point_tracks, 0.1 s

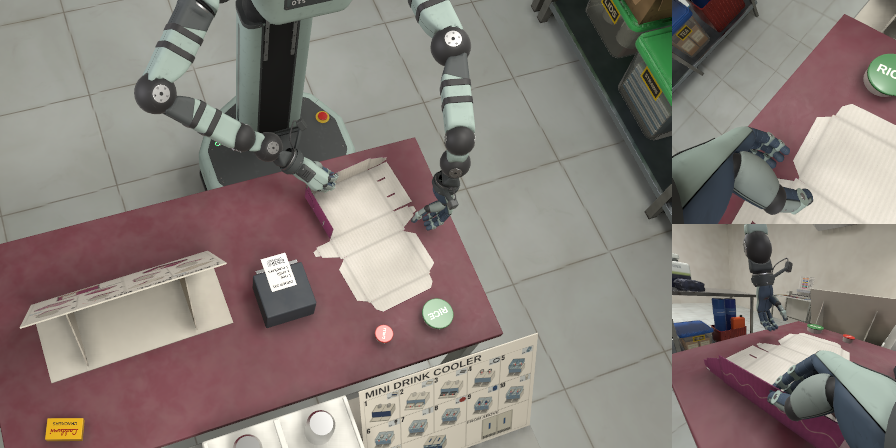R -8 -119 2097, 49 2 87, 61 71 -37, 0, tips 14 34 103, 18 43 105, 2 41 104, -11 40 103. L 212 -4 2050, -71 58 40, -62 -24 -75, 48, tips 13 -9 104, 18 -70 105, 4 -70 105, -11 -70 102. Base. Camera 1876, 11 -43 -90
0: (306.8, 171.8, 1.992)
1: (329.5, 172.8, 2.100)
2: (334.4, 178.3, 2.093)
3: (0.014, 0.034, 0.103)
4: (0.018, 0.043, 0.105)
5: (0.002, 0.041, 0.104)
6: (-0.011, 0.040, 0.103)
10: (459.3, 192.0, 2.002)
11: (414.0, 217.8, 2.024)
12: (429.1, 224.7, 2.075)
13: (0.013, -0.009, 0.104)
14: (0.018, -0.070, 0.105)
15: (0.004, -0.070, 0.105)
16: (-0.011, -0.070, 0.102)
base: (0.000, 0.000, 0.000)

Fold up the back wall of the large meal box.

0: (306.5, 167.6, 1.991)
1: (329.9, 169.5, 2.099)
2: (334.6, 175.1, 2.091)
3: (0.018, 0.067, 0.084)
4: (0.016, 0.022, 0.093)
5: (0.004, 0.032, 0.099)
6: (-0.009, 0.034, 0.099)
10: (459.4, 192.0, 2.002)
11: (414.0, 217.8, 2.024)
12: (429.1, 224.7, 2.075)
